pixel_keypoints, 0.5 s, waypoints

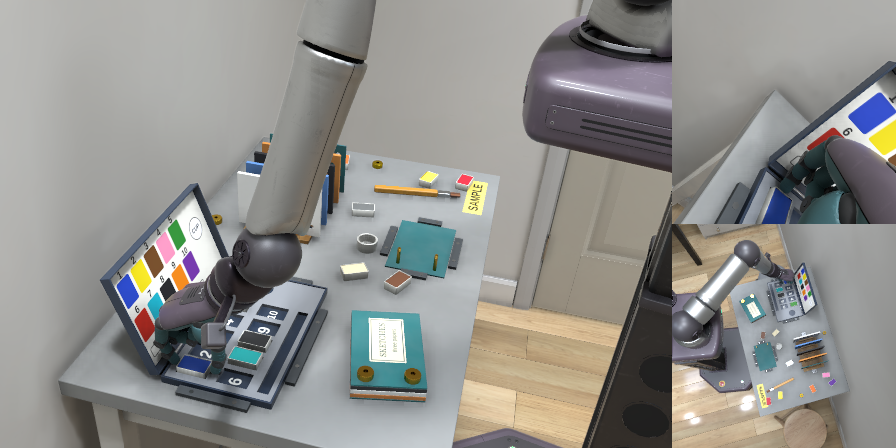R -190 182 954, 0 77 64, -96 -17 21, 29, tips 15 16 125, 15 76 126, 7 44 68, -10 41 61, -22 40 55. Base. Camera 705, 4 -84 -54

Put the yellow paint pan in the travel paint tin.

R366545509391654503362641506t500501500i500500500m500500505r500499503l501499503 B500500500
